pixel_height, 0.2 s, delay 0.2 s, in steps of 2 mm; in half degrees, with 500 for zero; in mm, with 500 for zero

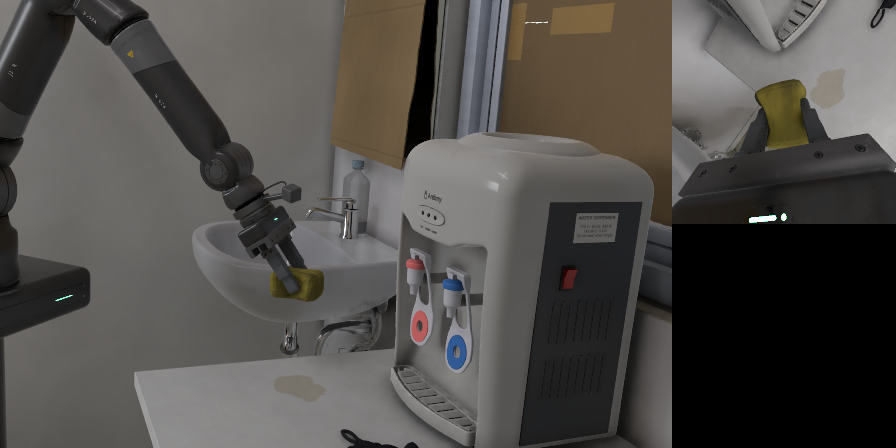R -43 340 1194, 58 81 -7, -29 12 -95, 44. Camera 1245, 1 20 98, 100 -7 0

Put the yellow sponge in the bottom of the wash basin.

R291268454500476501498
